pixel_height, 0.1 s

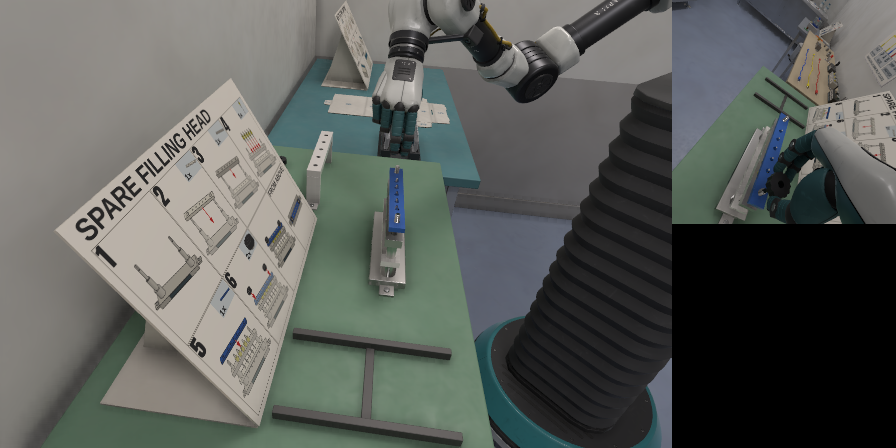R 130 296 652, 0 100 0, -21 0 -98, 22, tips 15 26 125, 24 65 125, 6 62 125, -10 43 56, -22 42 51. Base. Camera 470, 3 59 81, 100 -6 0

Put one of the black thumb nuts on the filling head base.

R400145171500500500485t501514497i499494499m500491496r500499500l500500500 B500500500
